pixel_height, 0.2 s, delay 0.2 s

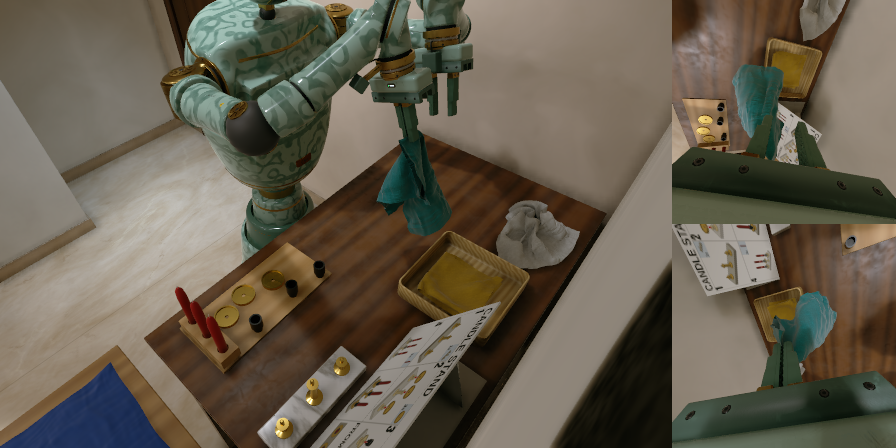R 134 469 691, 26 94 -22, -68 34 66, 2. L 209 464 772, 10 92 -38, 71 -34 -62, 32. Base. Camera 897, -2 72 69, 100 2 0

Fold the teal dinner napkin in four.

R408131430510525492501 L446102429488493513499
